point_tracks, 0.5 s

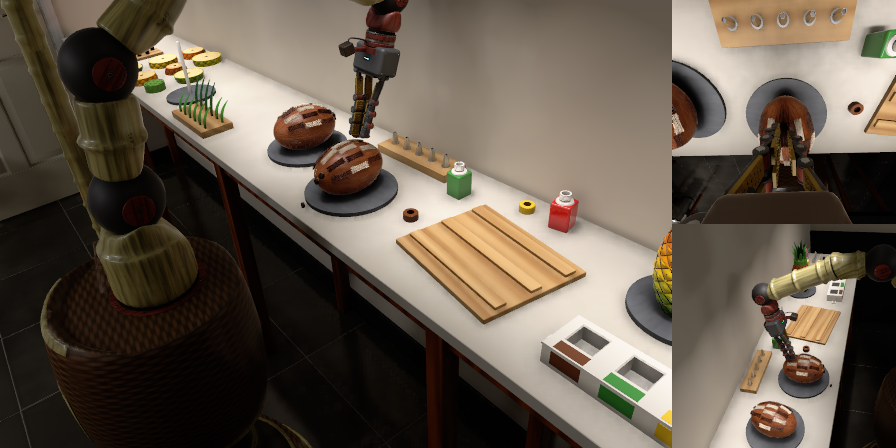R 59 -212 1236, -17 89 41, 57 43 -70, 11. Base. Camera 1510, -11 -83 -55
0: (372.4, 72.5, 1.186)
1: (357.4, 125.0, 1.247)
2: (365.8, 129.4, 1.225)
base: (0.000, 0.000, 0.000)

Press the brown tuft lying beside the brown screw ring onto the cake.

0: (371.7, 77.7, 1.188)
1: (357.3, 130.0, 1.248)
2: (365.0, 134.1, 1.228)
